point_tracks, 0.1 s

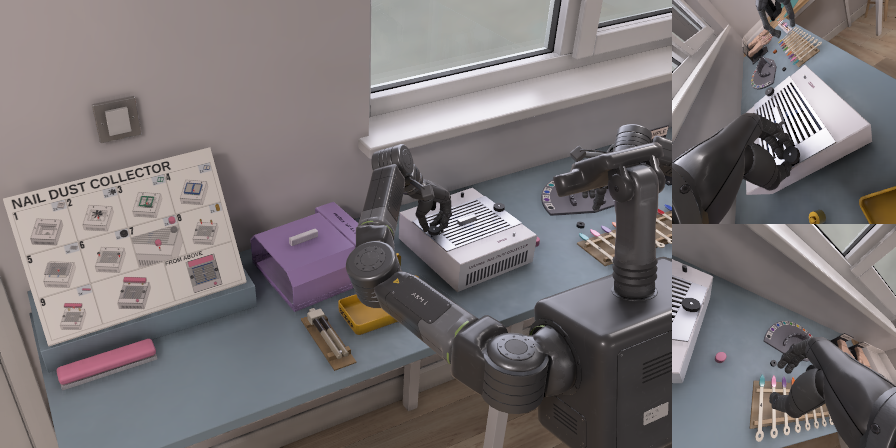R 591 -57 1730, 2 82 57, -1 -57 82, 38, tips 15 20 124, 23 74 125, 6 74 126, -10 40 66, -21 39 60. L 222 6 1731, 2 82 57, -86 31 -41, 10, tips 10 -34 122, 24 -64 126, 6 -54 123, -10 -42 56, -22 -42 51. Base. Camera 1099, -2 -82 -57
0: (601.2, 152.5, 1.662)
1: (595.5, 205.0, 1.706)
2: (588.1, 191.3, 1.754)
3: (0.015, 0.020, 0.124)
4: (0.023, 0.074, 0.125)
5: (0.006, 0.074, 0.126)
6: (-0.010, 0.040, 0.066)
7: (-0.021, 0.039, 0.060)
10: (434.0, 181.4, 1.662)
11: (426.1, 227.8, 1.725)
12: (436.6, 223.8, 1.737)
13: (0.010, -0.034, 0.122)
14: (0.024, -0.064, 0.126)
15: (0.006, -0.054, 0.123)
16: (-0.010, -0.042, 0.056)
17: (-0.022, -0.042, 0.051)
base: (0.000, 0.000, 0.000)

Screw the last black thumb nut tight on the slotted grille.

0: (601.4, 152.4, 1.661)
1: (595.6, 205.0, 1.706)
2: (588.1, 191.2, 1.754)
3: (0.014, 0.020, 0.125)
4: (0.024, 0.074, 0.125)
10: (435.3, 182.6, 1.662)
11: (428.7, 228.5, 1.726)
12: (436.1, 226.0, 1.733)
13: (0.013, -0.057, 0.113)
14: (0.021, -0.045, 0.119)
15: (0.006, -0.052, 0.121)
16: (-0.011, -0.042, 0.056)
17: (-0.021, -0.041, 0.052)
